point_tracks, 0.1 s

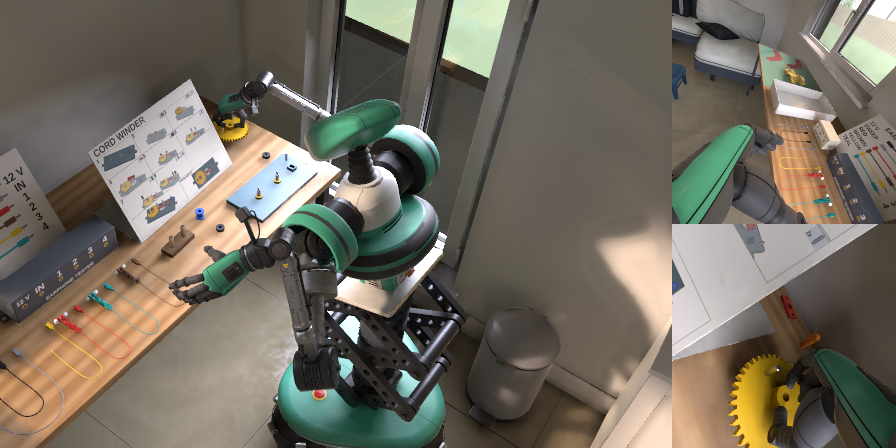R -347 -317 2454, -9 60 79, -99 -10 -4, 12, tips 17 28 107, 18 64 108, 6 45 62, -10 43 56, -22 42 51. L -313 97 1633, -72 -3 69, 51 -69 51, 96, tips 15 12 123, 21 -106 124, 4 -106 125, -13 -107 122, -28 -104 102. Base. Camera 1613, 8 -69 -72
0: (228.2, 99.1, 2.359)
1: (233.8, 126.6, 2.455)
2: (224.0, 125.5, 2.453)
3: (0.017, 0.028, 0.107)
4: (0.018, 0.064, 0.108)
5: (0.006, 0.045, 0.062)
6: (-0.010, 0.043, 0.056)
7: (-0.022, 0.042, 0.051)
10: (225.3, 271.5, 1.550)
11: (207.0, 248.6, 1.662)
12: (174.3, 287.1, 1.603)
13: (0.015, 0.012, 0.123)
14: (0.021, -0.106, 0.124)
15: (0.004, -0.106, 0.125)
16: (-0.013, -0.107, 0.122)
17: (-0.028, -0.104, 0.102)
base: (0.000, 0.000, 0.000)

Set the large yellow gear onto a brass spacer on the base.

0: (233.0, 91.1, 2.325)
1: (234.8, 118.9, 2.420)
2: (228.7, 117.6, 2.420)
3: (0.018, 0.036, 0.103)
4: (0.020, 0.053, 0.104)
7: (-0.021, 0.041, 0.052)
10: (225.4, 271.6, 1.550)
11: (207.1, 248.8, 1.662)
12: (174.5, 287.2, 1.603)
